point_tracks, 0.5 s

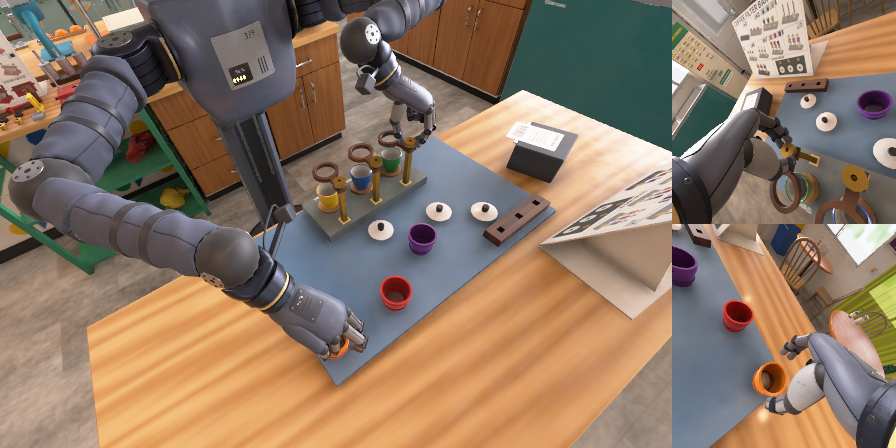R -9 174 500, 10 62 78, 92 23 -31, 71, tips 15 4 124, 24 90 126, 6 90 125, -10 41 66, -21 39 60. L 162 -185 670, 10 62 78, -98 -7 18, 18, tips 15 -30 124, 24 -63 125, 7 -62 125, -10 -40 63, -21 -39 57. Base. Camera 589, -10 -62 -78
0: (319.1, 298.3, 0.407)
1: (304.5, 320.6, 0.514)
2: (355.8, 339.7, 0.486)
3: (0.015, 0.004, 0.124)
4: (0.024, 0.090, 0.126)
5: (0.006, 0.090, 0.125)
6: (-0.010, 0.041, 0.066)
7: (-0.021, 0.039, 0.060)
10: (415.2, 84.9, 0.576)
11: (400.5, 138.0, 0.673)
12: (418.3, 138.4, 0.667)
13: (0.015, -0.030, 0.124)
14: (0.024, -0.063, 0.125)
15: (0.007, -0.062, 0.125)
16: (-0.010, -0.040, 0.063)
17: (-0.021, -0.039, 0.057)
base: (0.000, 0.000, 0.000)

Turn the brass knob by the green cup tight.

0: (318.6, 298.5, 0.407)
1: (304.3, 320.8, 0.514)
2: (355.3, 339.7, 0.486)
4: (0.024, 0.090, 0.125)
6: (-0.010, 0.041, 0.065)
7: (-0.021, 0.039, 0.059)
10: (414.8, 85.3, 0.576)
11: (403.9, 137.9, 0.673)
12: (414.4, 139.0, 0.667)
13: (0.017, -0.043, 0.120)
14: (0.023, -0.057, 0.124)
15: (0.006, -0.055, 0.123)
16: (-0.010, -0.040, 0.058)
17: (-0.021, -0.039, 0.053)
